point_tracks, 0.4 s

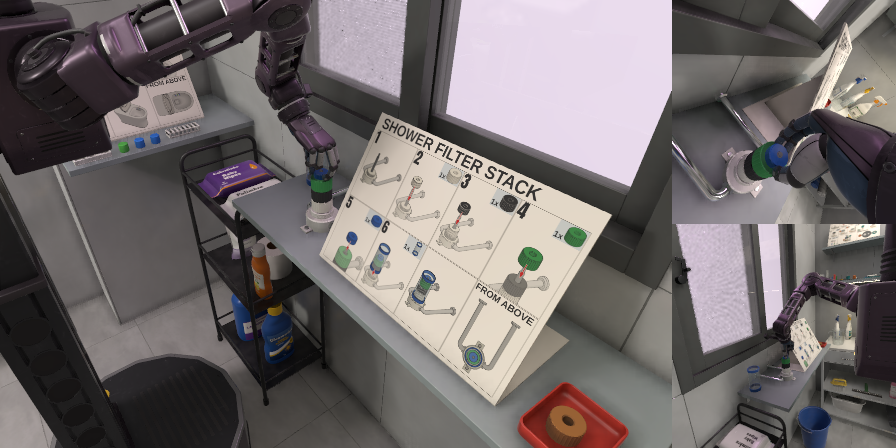R -31 -107 939, 0 81 58, 78 36 -51, 21, tips 6 22 103, 21 56 105, 5 56 105, -8 34 50, -17 33 45. Base. Camera 587, -1 -81 -58
0: (318.5, 114.2, 0.869)
1: (312.2, 167.2, 0.949)
2: (327.7, 173.3, 0.928)
3: (0.006, 0.022, 0.103)
4: (0.021, 0.056, 0.105)
5: (0.005, 0.056, 0.105)
6: (-0.008, 0.034, 0.050)
7: (-0.017, 0.033, 0.045)
base: (0.000, 0.000, 0.000)

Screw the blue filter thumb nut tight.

0: (318.3, 113.8, 0.869)
1: (317.2, 167.4, 0.947)
2: (322.3, 172.3, 0.931)
3: (0.019, 0.038, 0.099)
4: (0.019, 0.046, 0.103)
5: (0.005, 0.048, 0.102)
6: (-0.009, 0.035, 0.048)
7: (-0.017, 0.034, 0.043)
